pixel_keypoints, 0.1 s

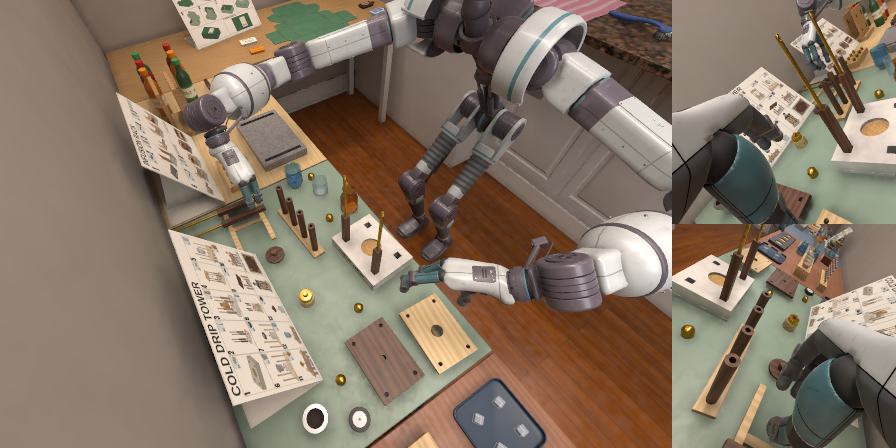R -254 -90 958, 7 58 81, 49 69 -53, 35, tips 21 31 153, 29 85 155, 5 86 155. L 224 151 718, -30 50 81, 93 34 14, 119, tips 22 14 152, 30 -130 154, 6 -130 154. Base. Camera 861, -4 -58 -82

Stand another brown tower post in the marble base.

R389428534403458531409473537t500500500m500500500 L631568500624612500570584500i500500500m500500500 B500500500
